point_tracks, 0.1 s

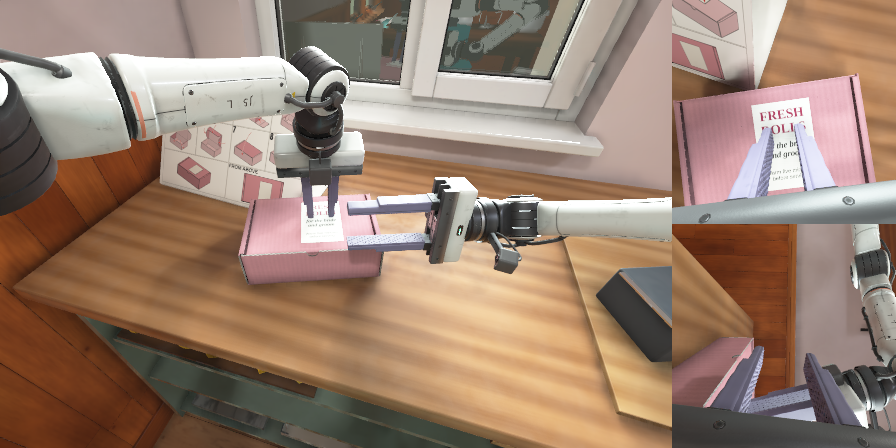R 29 3 459, -100 5 -5, -1 -83 -56, 52. L -29 -28 579, -3 54 84, 100 -5 6, 27. Base. Camera 458, 0 -75 -66
0: (432.3, 221.4, 0.465)
1: (353.7, 244.2, 0.479)
2: (354.8, 204.7, 0.439)
10: (318.5, 163.9, 0.478)
11: (332.1, 207.7, 0.580)
12: (307.2, 208.9, 0.577)
base: (0.000, 0.000, 0.000)

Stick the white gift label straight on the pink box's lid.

0: (452.5, 209.2, 0.463)
1: (372.8, 235.2, 0.479)
2: (376.1, 188.9, 0.433)
10: (319.3, 172.8, 0.484)
11: (332.7, 214.9, 0.586)
12: (308.1, 216.1, 0.583)
